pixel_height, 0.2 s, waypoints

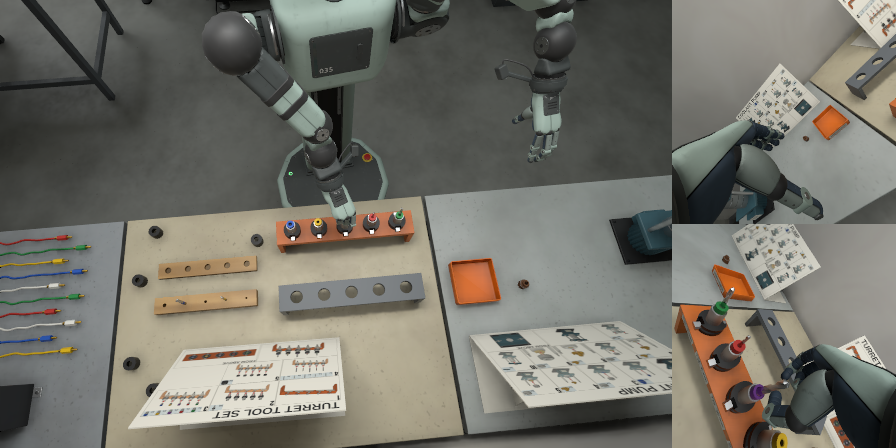R 19 903 347, 0 100 1, 44 1 -90, 11, tips 14 22 91, 15 53 92, 6 37 59, -9 34 52. L 414 733 462, 0 100 0, -23 0 97, 81, tips 13 10 103, 18 -89 104, 3 -89 105, -11 -90 102. Base. Camera 1087, 0 94 34, 100 0 0

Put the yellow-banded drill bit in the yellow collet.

R344214187500500500501t500501500i500502500m500500503r500500503 L524138354 B500500500
